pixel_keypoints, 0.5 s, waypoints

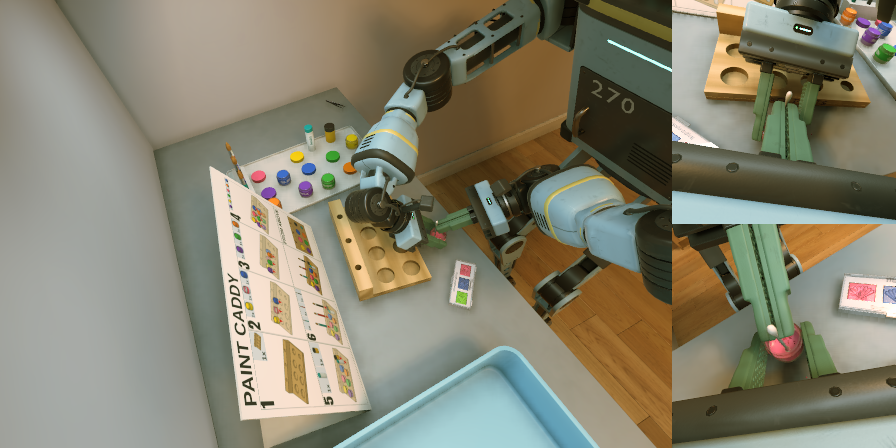R 231 27 783, 81 30 51, 7 80 -59, 35. L 230 5 751, -86 37 37, -8 -80 60, 1. Base. Camera 683, -8 -59 -80

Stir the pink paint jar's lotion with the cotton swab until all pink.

R562492500597504498603529503 L666474492609502490610510495 B500500500
